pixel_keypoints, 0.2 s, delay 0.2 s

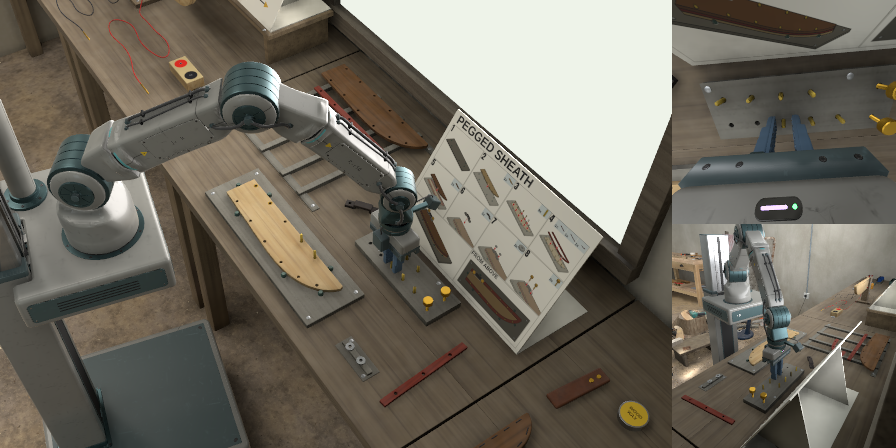R 121 81 1737, 1 66 75, 55 63 -56, 22. Base. Camera 2190, -1 -66 -75

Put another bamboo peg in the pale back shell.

R558501502553552498558561505 B500500500
